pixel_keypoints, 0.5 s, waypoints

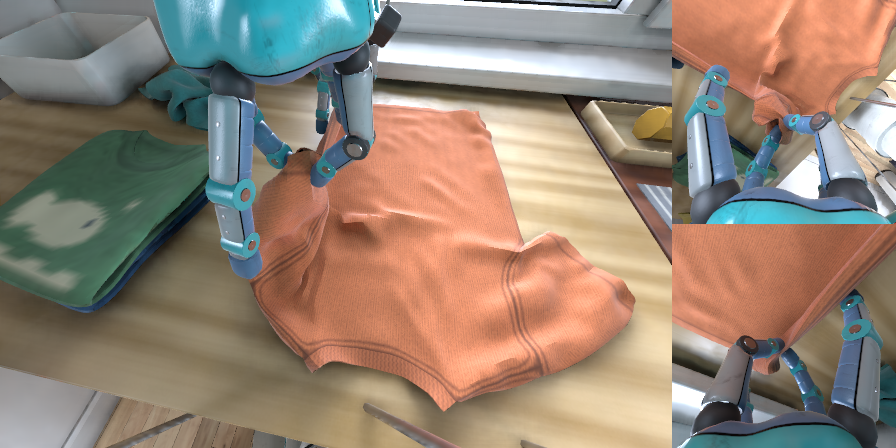R 8 -186 349, 0 54 84, -94 -29 19, 0, tips 0 -8 121, 76 0 121, 0 5 118, -81 0 120. L -21 -38 172, 7 57 82, 92 27 -27, 0, tips 0 8 120, 75 0 122, 0 -4 118, -75 0 122. Base. Head 0 56. Camera 241, 0 -56 -83

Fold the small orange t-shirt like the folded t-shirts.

R522149511520317507510314504t500512492i500500500m500485490r497500498 L515113578540458525508449534t500488493i500500500m500515489r500500500 B500500500
